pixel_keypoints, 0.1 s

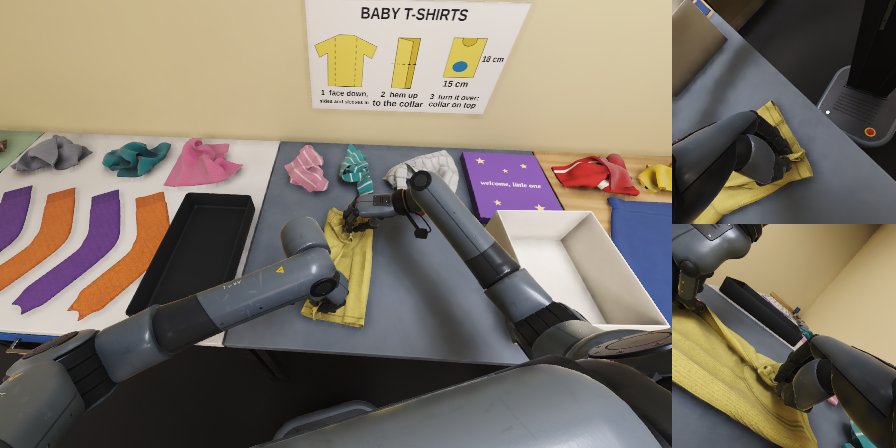R 50 11 778, -37 52 77, -92 -33 -22, 0, tips 17 43 121, 24 57 124, 6 56 124, -13 51 121. L -44 181 659, -42 51 75, -90 -36 -26, 0, tips 17 -45 121, 25 -59 124, 6 -58 124, -13 -54 121. Base. Head -14 53. Camera 663, 0 -61 -79

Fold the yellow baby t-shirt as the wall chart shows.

R540471503519509500512505499t504525487i499482493m500491496r500500500 L502588501t504476488i499517493m500509496r500499500 B500500500
